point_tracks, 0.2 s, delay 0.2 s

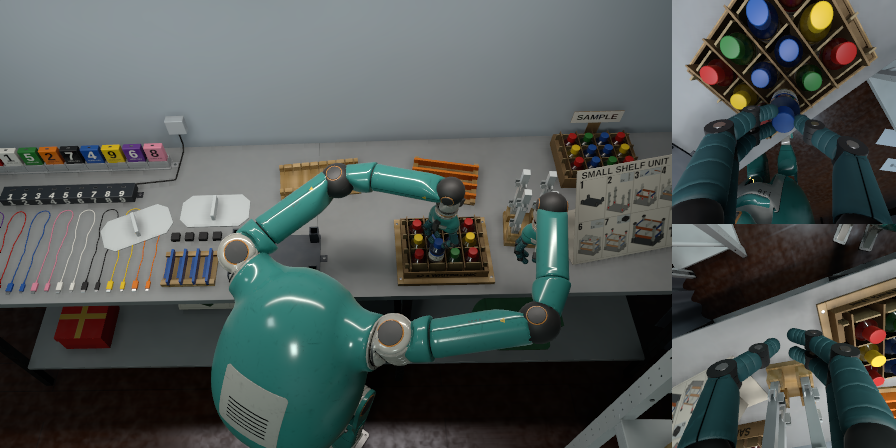R 535 92 1605, 5 57 82, -96 -20 20, 8, tips 0 -13 145, 12 11 146, -12 12 146. L 293 47 1657, 3 55 83, 70 58 -41, 17, tips 0 19 145, 12 -14 146, -12 -16 146. Base. Camera 1551, -5 -57 -82
0: (539.9, 232.0, 1.507)
1: (535.0, 257.6, 1.602)
2: (524.6, 255.5, 1.608)
3: (0.000, -0.013, 0.145)
4: (0.012, 0.011, 0.146)
5: (-0.012, 0.012, 0.146)
10: (443.9, 215.9, 1.557)
11: (443.5, 243.5, 1.650)
12: (433.4, 235.8, 1.665)
13: (0.000, 0.019, 0.145)
14: (0.012, -0.014, 0.146)
15: (-0.012, -0.016, 0.146)
base: (0.000, 0.000, 0.000)

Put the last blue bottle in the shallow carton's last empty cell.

3: (0.000, -0.012, 0.145)
10: (443.1, 220.0, 1.573)
11: (440.8, 245.5, 1.669)
12: (434.9, 241.0, 1.678)
13: (0.000, 0.010, 0.142)
14: (0.012, -0.009, 0.144)
15: (-0.012, -0.006, 0.142)
